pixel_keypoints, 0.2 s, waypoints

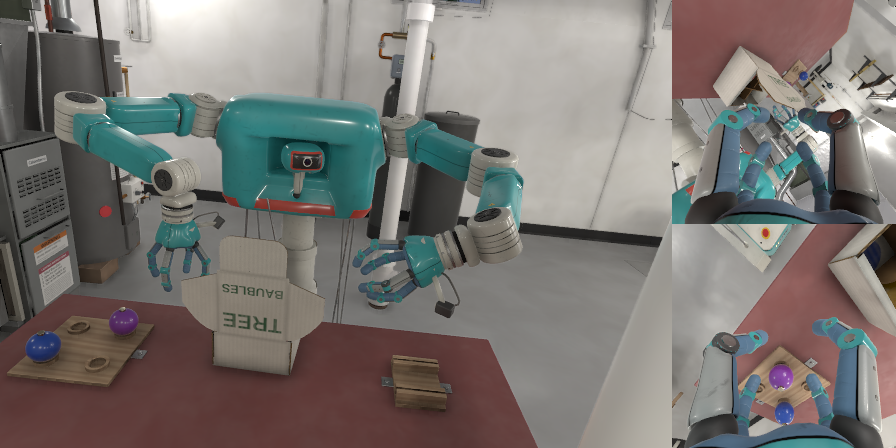R -330 108 883, -10 93 35, -11 34 -94, 66, tips 0 -32 124, 47 0 123, 0 48 123, -50 0 124. L 51 90 700, -91 34 24, -12 34 -93, 46, tips 0 29 123, 29 0 123, 0 -30 123, -30 0 123. Base. Camera 564, 9 -93 -36

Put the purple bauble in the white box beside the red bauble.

R321501492332571483312595487t500500500i500500500m500500500r501500500 L598545499528595497531566504t500500500i500500500m500500500r500500500 B500500500
